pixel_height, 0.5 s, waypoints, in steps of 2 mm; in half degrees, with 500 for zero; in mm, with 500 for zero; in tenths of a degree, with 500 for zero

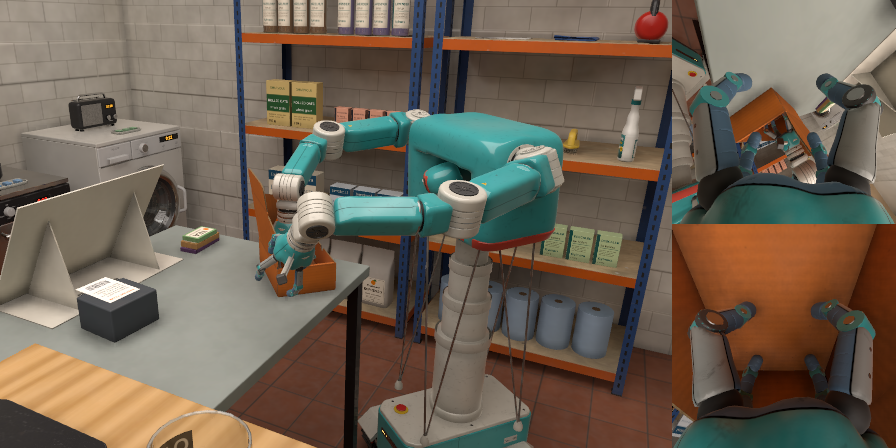R -114 609 1372, -1 100 0, -90 -1 44, 80, tips 0 -46 123, 45 0 123, 0 47 123, -48 0 123. L -108 500 1094, -36 77 54, -83 0 -56, 89, tips 0 52 123, 51 0 124, 0 -51 123, -52 0 123. Base. Camera 1424, 1 34 94, 100 -2 0

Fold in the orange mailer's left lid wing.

R288269400499500499499t500500501i510500501m500500500r509500501 L285262462500498500501t500500500i500500500m500500500r500500501 B500500500
